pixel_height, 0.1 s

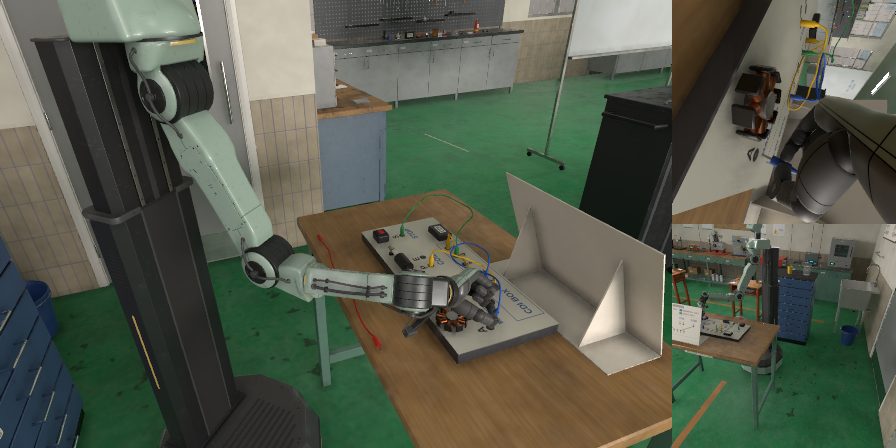R 327 631 712, 83 53 -17, 20 0 98, 0, tips 23 43 129, 24 66 132, 8 54 76, -14 52 68. Base. Camera 700, -2 48 88, 100 5 0

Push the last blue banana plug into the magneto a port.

R496313069500500500500t501508496i502490493m500501498r500501499
